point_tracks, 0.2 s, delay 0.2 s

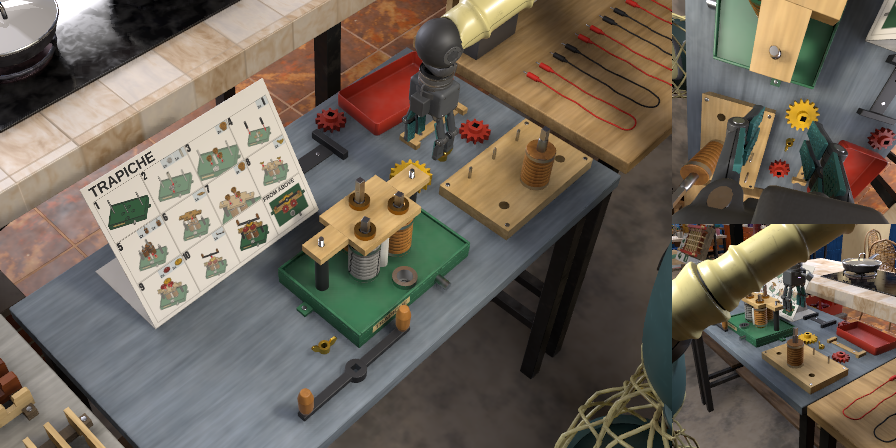R 181 -167 1810, -1 66 75, -70 -54 46, 60. Base. Camera 1407, 0 -66 -75
0: (433.3, 90.0, 1.719)
1: (443.4, 147.5, 1.791)
2: (412.5, 127.0, 1.828)
base: (0.000, 0.000, 0.000)

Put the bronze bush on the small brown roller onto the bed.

0: (419.1, 102.3, 1.636)
1: (430.3, 162.2, 1.707)
2: (398.2, 140.4, 1.744)
